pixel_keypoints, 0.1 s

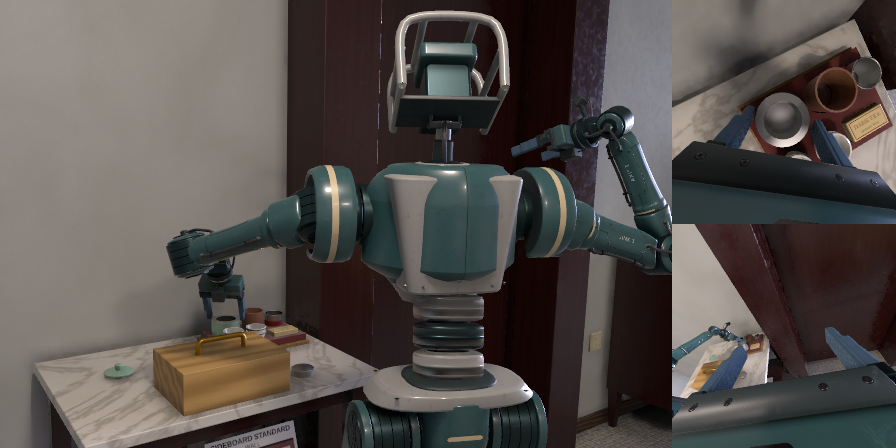R 465 -167 1524, -61 23 76, 78 2 63, 110. L -298 244 1742, 2 84 54, 100 3 -9, 79. Base. Camera 582, 2 -99 -14

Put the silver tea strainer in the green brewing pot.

R739368500 L384580500409634500370632500 B500500500
